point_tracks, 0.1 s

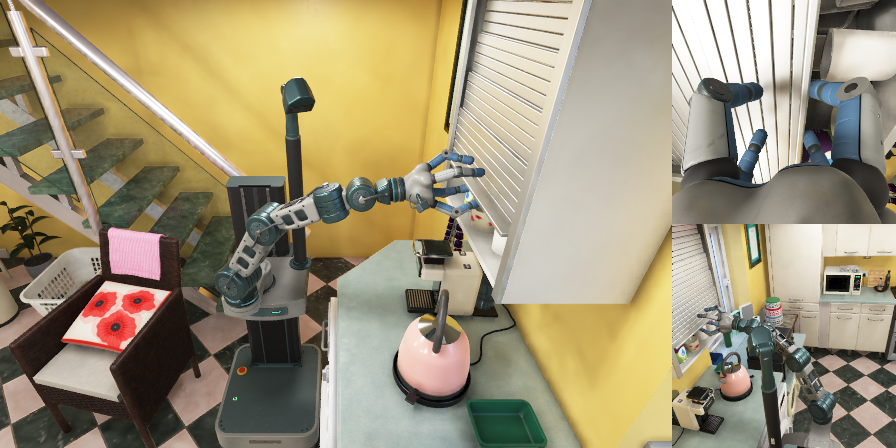R 319 -102 893, 99 -12 -5, 8 23 97, 83, tips 0 -49 157, 53 0 158, 0 53 158, -49 0 157. Camera 1862, 0 -86 -52
0: (419.0, 185.9, 0.899)
1: (476.2, 171.8, 0.843)
2: (464.5, 186.8, 0.943)
3: (0.000, -0.049, 0.157)
4: (0.053, 0.000, 0.158)
5: (0.000, 0.053, 0.158)
6: (-0.049, 0.000, 0.157)

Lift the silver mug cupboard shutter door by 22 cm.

0: (420.6, 167.4, 0.877)
1: (478.1, 151.6, 0.826)
2: (468.6, 166.7, 0.910)
4: (0.044, 0.000, 0.157)
5: (0.000, 0.044, 0.157)
6: (-0.050, 0.000, 0.157)
